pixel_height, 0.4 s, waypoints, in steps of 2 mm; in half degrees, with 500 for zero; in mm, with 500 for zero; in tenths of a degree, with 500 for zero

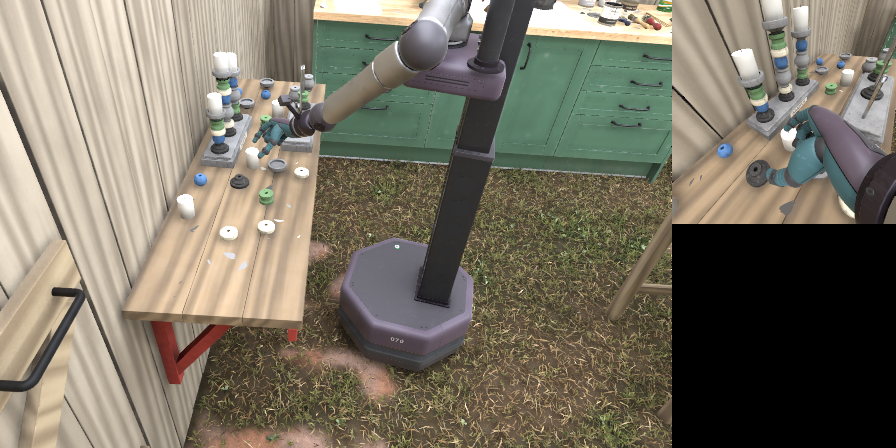R -179 721 1199, -67 72 -20, -30 -1 95, 46, tips 15 5 124, 15 89 125, 6 44 75, -10 40 66, -21 39 60. Base. Camera 1625, 4 64 77, 100 -6 0

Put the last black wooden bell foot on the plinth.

R243166427514479462499t500500500i500500500r500500500l500500500 B500500500
